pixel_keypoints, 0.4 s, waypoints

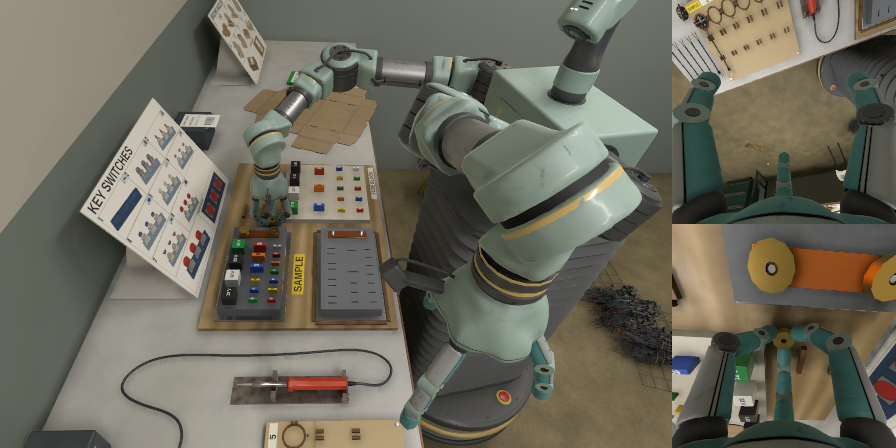R -167 -14 1045, -4 71 70, -91 -32 27, 20, tips 0 -18 146, 15 9 146, -16 9 146. L 133 149 428, -3 72 70, -21 -69 70, 142, tips 0 82 147, 71 -41 147, -71 -41 147. Base. Camera 754, 4 -72 -70

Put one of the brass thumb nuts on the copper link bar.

R439420462447479468438475463t500512494i485491492m516491491 L657608500 B500500500
